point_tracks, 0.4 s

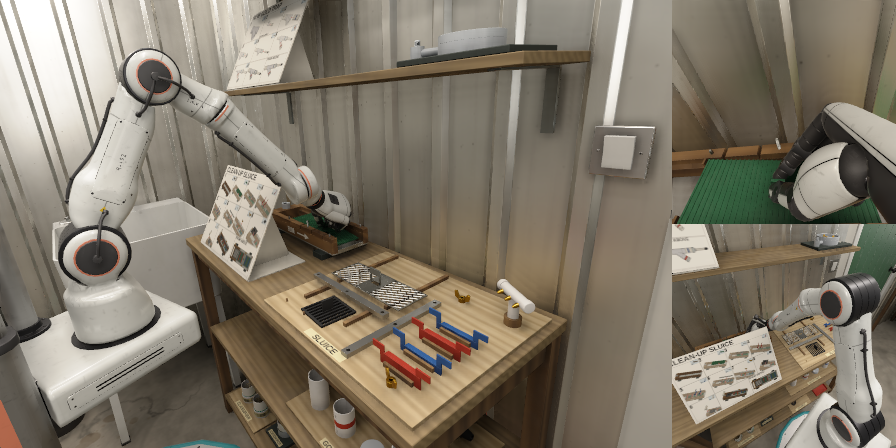R -39 -6 1259, -24 51 83, 93 -13 35, 0, tips 22 55 176, 23 75 178, 9 64 89, -15 61 79, -31 60 72. Base. Camera 483, -7 -94 -33
0: (331.8, 201.1, 1.160)
1: (320.6, 221.5, 1.255)
2: (326.2, 220.7, 1.262)
3: (0.022, 0.055, 0.176)
4: (0.023, 0.075, 0.178)
5: (0.009, 0.064, 0.089)
6: (-0.015, 0.061, 0.079)
7: (-0.031, 0.060, 0.072)
base: (0.000, 0.000, 0.000)

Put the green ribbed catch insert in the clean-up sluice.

0: (332.5, 204.9, 1.163)
1: (321.3, 225.0, 1.258)
2: (326.9, 224.2, 1.265)
3: (0.030, 0.076, 0.169)
4: (0.027, 0.054, 0.170)
5: (0.009, 0.065, 0.089)
6: (-0.014, 0.060, 0.079)
7: (-0.030, 0.059, 0.073)
